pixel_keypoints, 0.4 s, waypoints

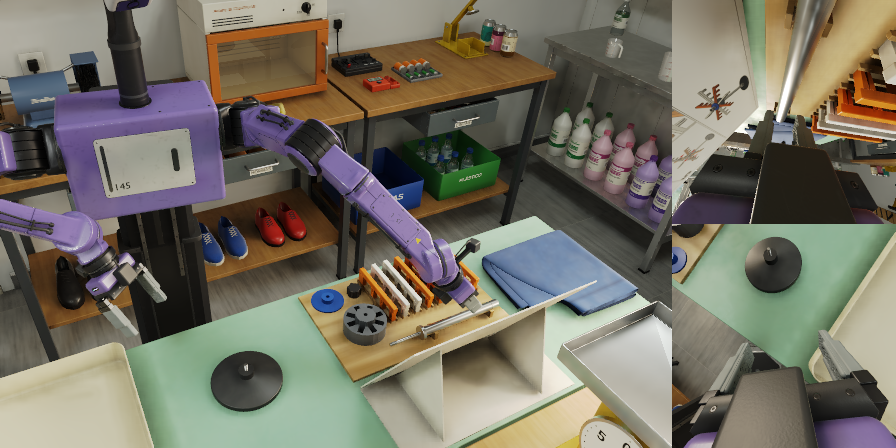R -392 183 1195, 50 78 36, -33 56 -76, 94. L 306 176 1338, 51 49 71, -46 -55 70, 30. Base. Camera 1006, 3 -80 -60

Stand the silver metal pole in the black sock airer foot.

R272565500325604500293660500 L610601520622622519635642519 B500500500
